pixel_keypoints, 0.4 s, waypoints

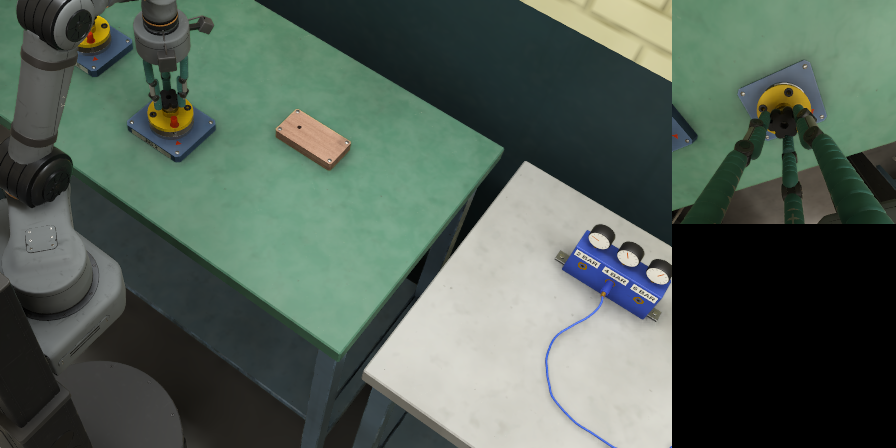R -335 -255 1692, -9 55 83, 96 28 -8, 38. Base. Camera 1401, 9 -55 -83

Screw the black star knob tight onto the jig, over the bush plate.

R329246500315313494352305507 B500500500
